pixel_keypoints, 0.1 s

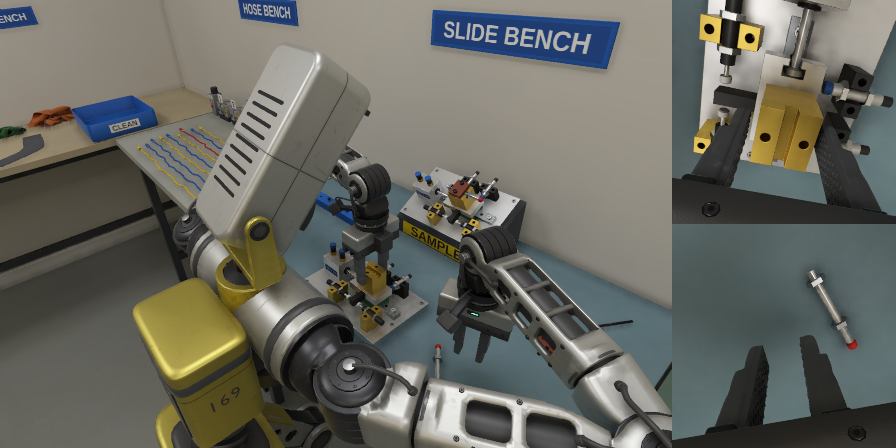R 225 211 696, 6 83 55, -84 -26 48, 26. L 75 100 862, 7 83 55, 77 -39 50, 50. Base. Camera 659, -6 -83 -55

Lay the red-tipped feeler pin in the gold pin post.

R625599545631679545604669537 L533480484546542487521565484 B500500500
